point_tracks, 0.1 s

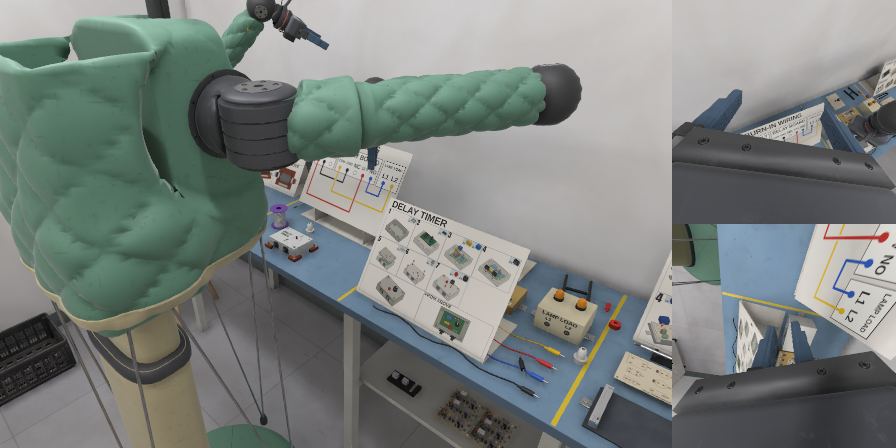R 109 -182 1338, 0 87 49, 29 -47 83, 21. L -50 -586 1422, 83 31 46, 23 55 -80, 110. Base. Camera 840, -1 -87 -49
0: (372.8, 123.6, 1.280)
1: (369.8, 165.2, 1.321)
2: (372.8, 160.4, 1.355)
10: (286.3, 20.5, 1.367)
11: (323.7, 44.7, 1.370)
12: (315.4, 35.8, 1.474)
base: (0.000, 0.000, 0.000)

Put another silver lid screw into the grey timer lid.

0: (391.4, 123.9, 1.278)
1: (388.6, 165.5, 1.319)
2: (390.3, 160.6, 1.354)
10: (286.4, 20.5, 1.367)
11: (323.8, 44.8, 1.370)
12: (315.4, 35.7, 1.474)
